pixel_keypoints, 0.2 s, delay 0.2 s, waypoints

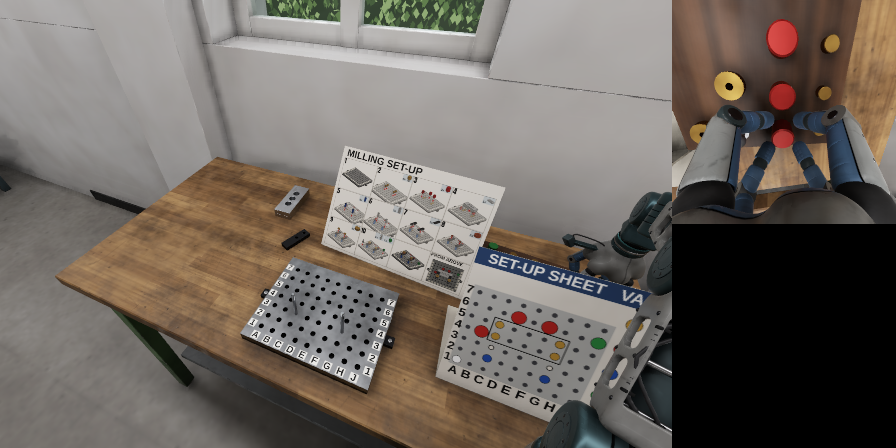R 624 160 769, 4 68 73, 96 -24 17, 43, tips 0 -31 158, 30 0 157, 0 31 158, -31 0 158. Base. Head 24 43. Camera 1552, 0 -73 -68

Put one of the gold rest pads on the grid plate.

R785532476745581480761573477t500506500i494500500m500494500r506500500 B500500500 E500500
